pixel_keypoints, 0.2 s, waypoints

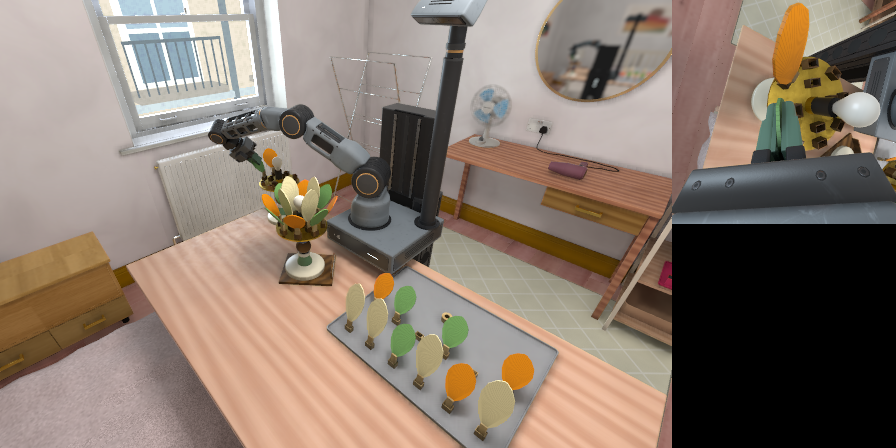R -328 -263 1372, 60 46 65, 80 -31 -52, 2. Base. Camera 1573, -1 -84 -54

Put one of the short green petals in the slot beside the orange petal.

R398378500417407504425402496 B500500500
